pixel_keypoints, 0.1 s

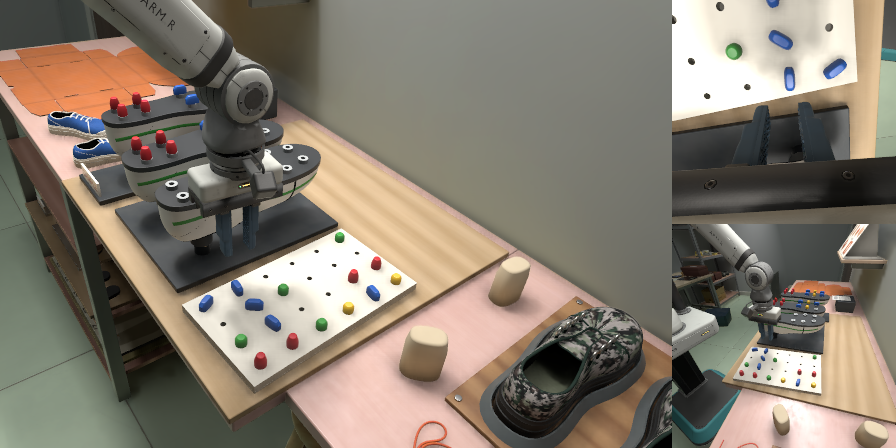R -136 25 712, -9 80 59, -82 27 -50, 24. Camera 558, 9 -80 -59

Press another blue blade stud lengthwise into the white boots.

R399452514415552513387566513
